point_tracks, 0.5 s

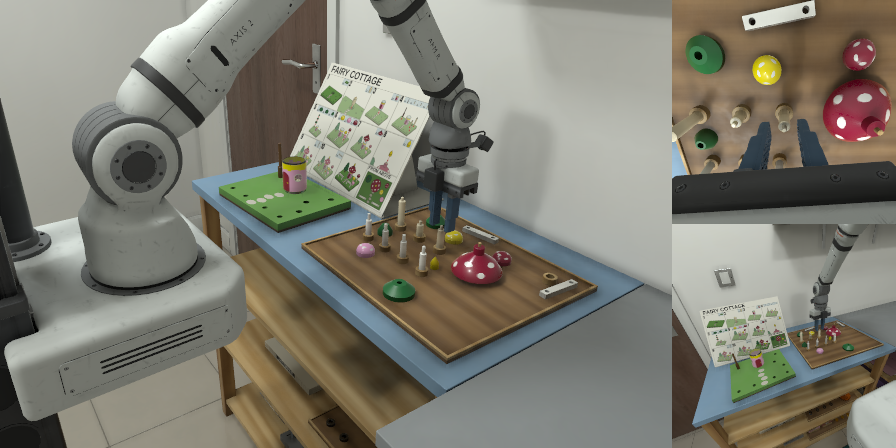R 204 -4 1083, -1 90 44, 60 36 -72, 28. Base. Camera 1342, 1 -90 -44
0: (447.3, 161.6, 1.030)
1: (432.2, 216.4, 1.100)
2: (450.7, 225.3, 1.065)
base: (0.000, 0.000, 0.000)

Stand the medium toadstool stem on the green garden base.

0: (445.5, 177.7, 1.044)
1: (430.7, 230.8, 1.114)
2: (449.0, 240.1, 1.079)
